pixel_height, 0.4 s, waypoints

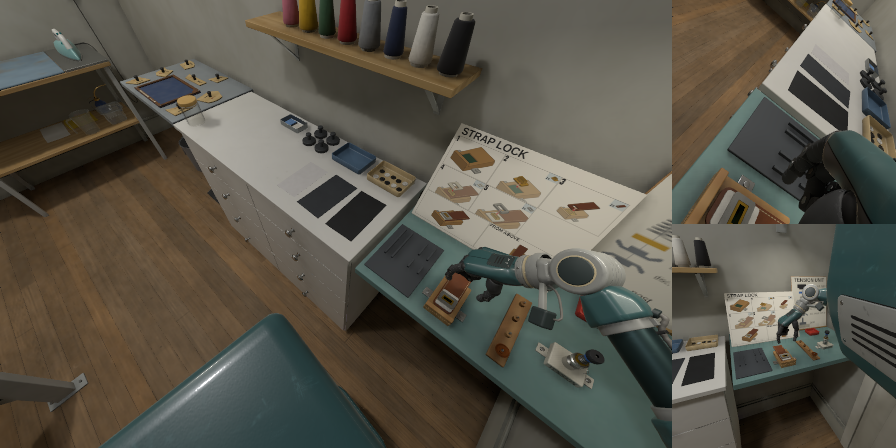R 295 548 244, -2 100 2, -74 -2 67, 40, tips 15 8 125, 15 84 126, 6 43 75, -10 40 66, -21 39 60. Base. Camera 656, 0 79 61, 100 0 0

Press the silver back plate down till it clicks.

R466284115500500500499t500501500i500500500m500500500r500501500l500500500 B500500500
